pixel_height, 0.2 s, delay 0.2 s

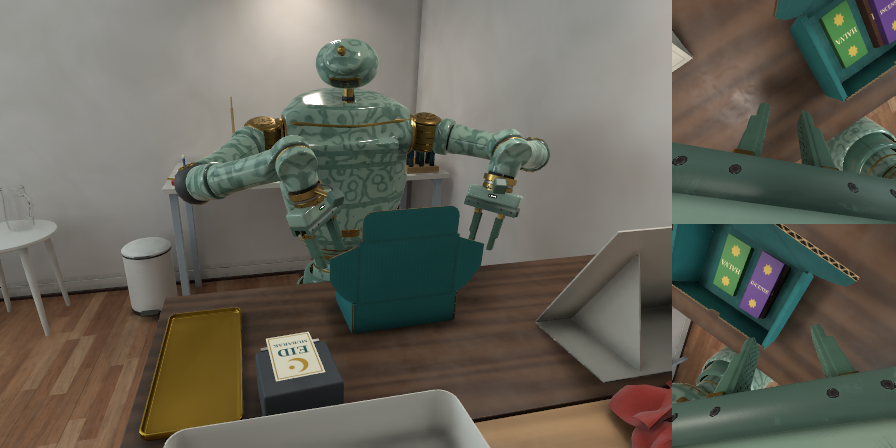R -13 366 831, 32 95 5, -53 23 -82, 58. L 326 377 919, -23 96 -15, -83 -11 55, 32. Base. Camera 518, 0 34 94, 100 0 0

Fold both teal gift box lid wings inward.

R311247178480454475501 L481228179499524498531 B500500500
